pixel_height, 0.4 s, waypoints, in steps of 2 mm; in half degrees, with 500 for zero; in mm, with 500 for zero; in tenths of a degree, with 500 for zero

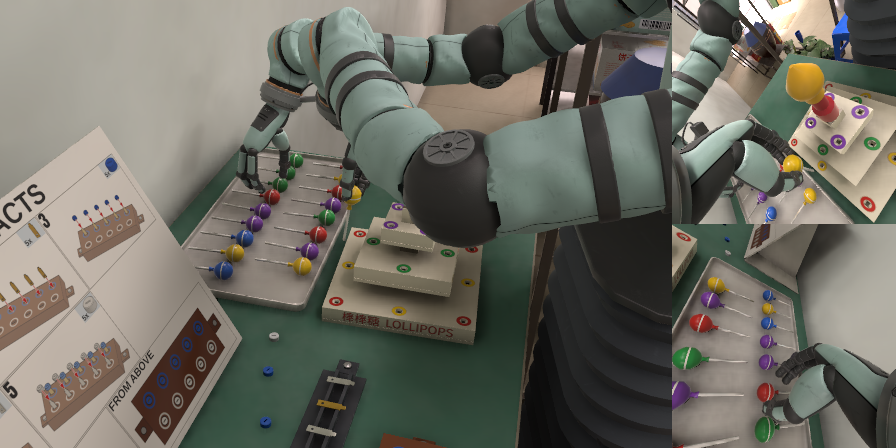R -90 548 986, 14 98 10, -78 18 -60, 32, tips 12 17 104, 20 62 106, 5 62 105. L 29 458 801, -15 96 -23, -38 -27 -89, 19, tips 13 -23 104, 20 -55 105, 5 -54 104. Base. Camera 1398, 1 54 84, 100 -2 0

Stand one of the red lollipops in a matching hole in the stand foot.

R270178425500500500501t500499500i500500500m500499500 L351200462507484488485t501490498i499506499m500502499 B500500500
